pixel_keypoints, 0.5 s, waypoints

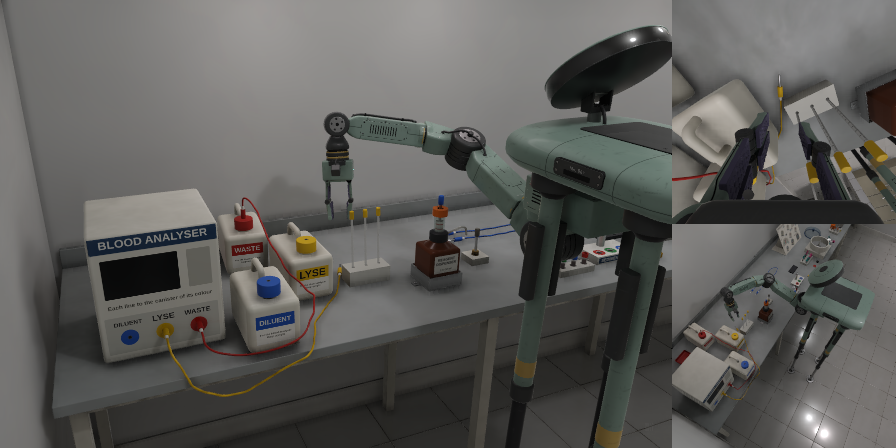R 11 -33 1654, 4 98 19, 99 -2 -10, 38. Base. Camera 1565, 0 -93 -37

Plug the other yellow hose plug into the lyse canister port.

R501484529494544529511545530
